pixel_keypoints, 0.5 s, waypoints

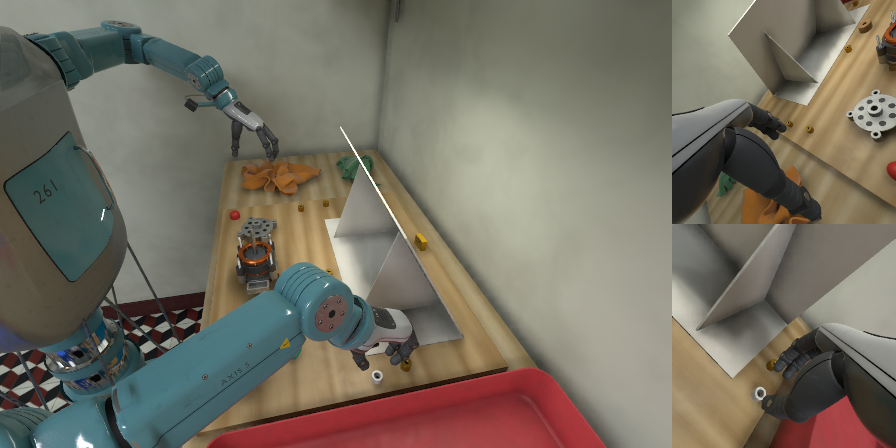R 67 211 508, -1 80 59, 94 -19 27, 32, tips 15 23 124, 23 70 126, 6 71 125. L -226 -192 888, -1 80 60, -98 -12 16, 94, tips 15 8 124, 24 -101 125, 6 -101 125. Base. Camera 547, 1 -80 -60

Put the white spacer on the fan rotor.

R545651557523726549555710550t499500500i500500500m500501500 L410328500399392499436397501t500500500i500500500m500500500 B500500500
